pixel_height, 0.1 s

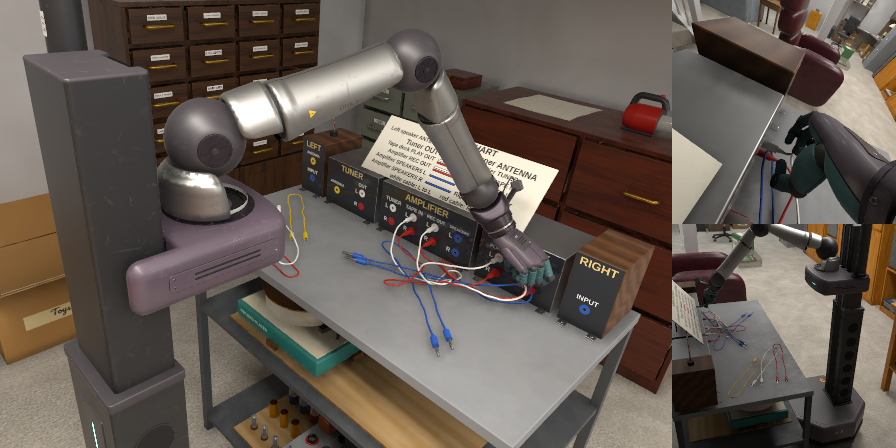R 452 624 986, 21 96 20, 69 0 -72, 14, tips 17 26 106, 17 68 108, 6 43 74, -10 41 66, -21 39 59. Base. Camera 697, 3 46 89, 100 -6 0

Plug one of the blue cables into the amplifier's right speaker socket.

R516273098501500499501t500500500i499500500m500500500r500500500l501500500 B500500500
